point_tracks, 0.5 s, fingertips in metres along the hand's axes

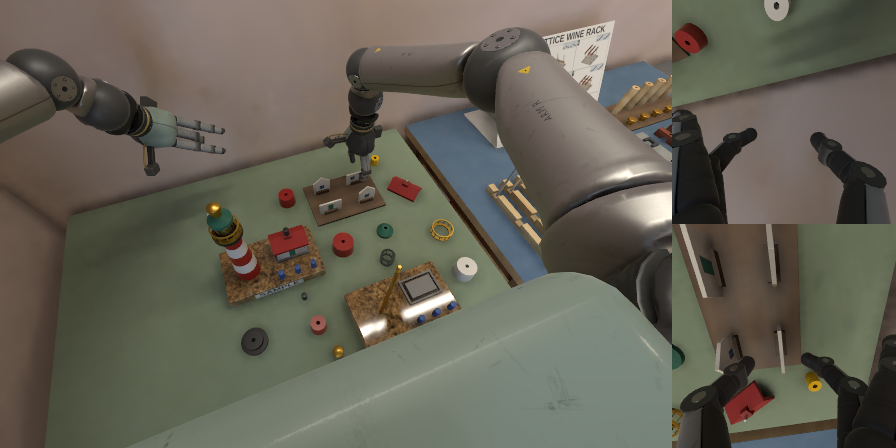R 59 -168 881, -3 48 88, -35 -83 44, 53, tips 0 -43 145, 23 103 129, 0 27 147, -23 103 129. L -361 -193 716, 4 -3 100, -100 -2 4, 61, tips 0 40 145, 23 -98 133, 0 -39 147, -23 -96 135. Base. Head -21 57. Camera 1531, 0 -54 -84
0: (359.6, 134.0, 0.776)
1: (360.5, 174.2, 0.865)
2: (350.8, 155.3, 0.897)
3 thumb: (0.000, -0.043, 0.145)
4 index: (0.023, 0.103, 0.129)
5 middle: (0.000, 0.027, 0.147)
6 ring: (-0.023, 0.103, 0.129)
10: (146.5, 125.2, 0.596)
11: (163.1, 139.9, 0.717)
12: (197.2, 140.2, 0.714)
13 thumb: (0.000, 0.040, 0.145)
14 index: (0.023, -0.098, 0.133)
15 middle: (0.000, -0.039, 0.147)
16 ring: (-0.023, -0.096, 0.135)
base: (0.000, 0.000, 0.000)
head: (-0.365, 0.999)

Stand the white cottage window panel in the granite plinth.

0: (359.7, 136.3, 0.782)
1: (358.6, 172.1, 0.878)
2: (352.9, 160.8, 0.897)
3 thumb: (0.000, -0.024, 0.145)
5 middle: (0.000, 0.015, 0.147)
10: (146.5, 125.1, 0.596)
11: (163.2, 139.9, 0.717)
12: (197.1, 140.2, 0.714)
14 index: (0.023, -0.102, 0.130)
16 ring: (-0.023, -0.100, 0.132)
